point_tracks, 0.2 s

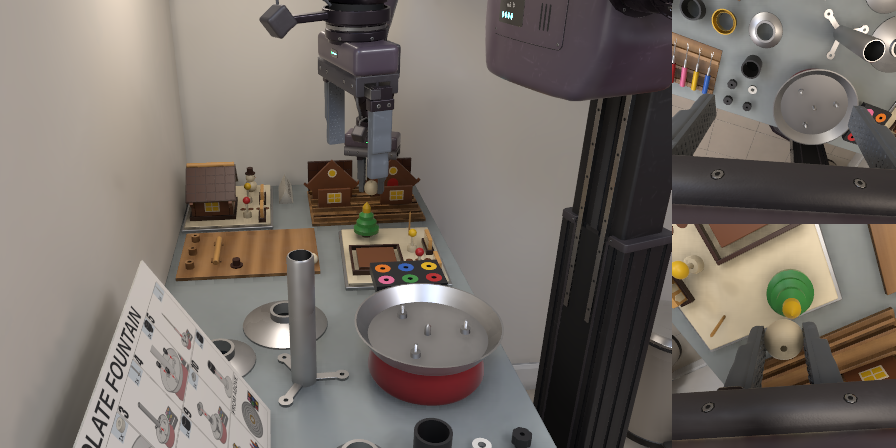R 77 -81 1400, 0 90 43, -96 -11 25, 30. L 22 -84 723, 1 90 43, -36 -40 84, 110. Base. Camera 665, 0 -90 -43
0: (371.7, 131.9, 1.348)
1: (381.8, 186.7, 1.394)
2: (359.4, 184.4, 1.406)
10: (355.0, 37.2, 0.671)
11: (333.4, 131.3, 0.778)
12: (378.7, 167.1, 0.668)
base: (0.000, 0.000, 0.000)

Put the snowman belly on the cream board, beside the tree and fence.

0: (398.0, 132.8, 1.347)
1: (406.2, 187.4, 1.394)
2: (385.8, 185.5, 1.404)
10: (354.9, 37.3, 0.671)
11: (333.2, 131.2, 0.778)
12: (378.5, 167.2, 0.669)
